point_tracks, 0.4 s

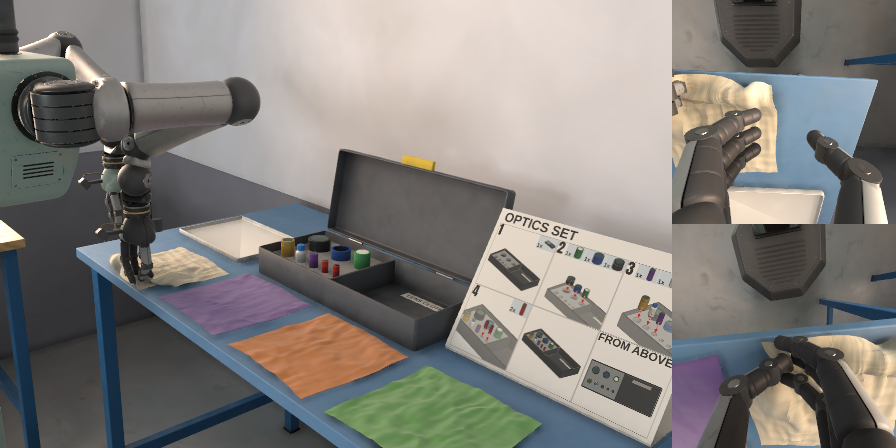R -461 121 1642, -3 96 30, -63 -25 74, 0, tips 0 -2 142, 23 -1 144, 0 14 148, -23 -1 143. L -555 -4 1783, -2 96 29, -62 -24 74, 52, tips 0 36 145, 23 -34 147, 0 -34 146, -23 -34 146. Base. Camera 647, 2 -95 -30
0: (137.1, 225.8, 1.606)
1: (141.9, 275.5, 1.634)
2: (138.3, 272.9, 1.649)
3: (0.000, -0.002, 0.142)
4: (0.023, -0.001, 0.144)
5: (0.000, 0.014, 0.148)
6: (-0.023, -0.001, 0.143)
10: (115.3, 175.9, 1.748)
11: (113.4, 218.3, 1.809)
12: (124.4, 224.9, 1.756)
13: (0.000, 0.036, 0.145)
14: (0.023, -0.034, 0.147)
15: (0.000, -0.034, 0.146)
16: (-0.023, -0.034, 0.146)
base: (0.000, 0.000, 0.000)

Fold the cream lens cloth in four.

0: (137.2, 225.8, 1.606)
1: (141.9, 275.5, 1.634)
2: (138.3, 272.9, 1.649)
3: (0.000, 0.007, 0.138)
4: (0.023, -0.002, 0.144)
5: (0.000, -0.001, 0.143)
10: (126.1, 182.2, 1.752)
11: (123.7, 224.3, 1.813)
12: (135.1, 231.1, 1.760)
16: (-0.023, -0.035, 0.146)
